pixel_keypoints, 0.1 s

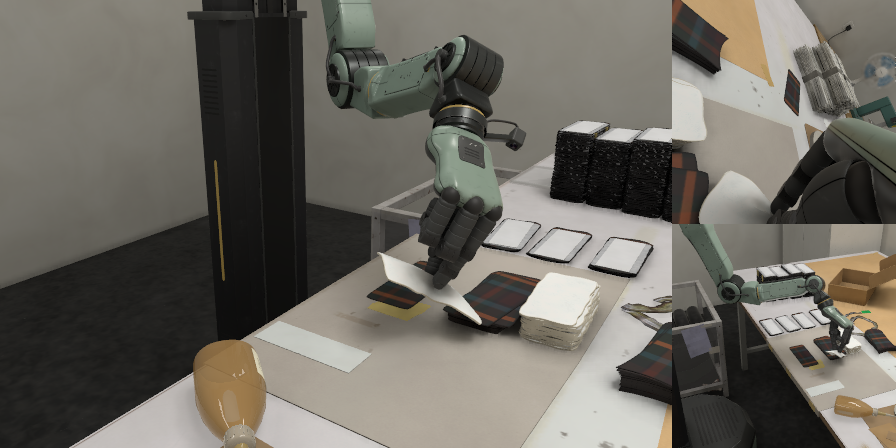R 122 54 732, -37 90 24, 15 31 -94, 0, tips 19 47 149, 22 67 151, 8 53 81, -14 50 71. Camera 380, 0 -94 -33

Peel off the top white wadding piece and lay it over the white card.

R621437484576568494578578493t501509497i501491497m500500500r500499500
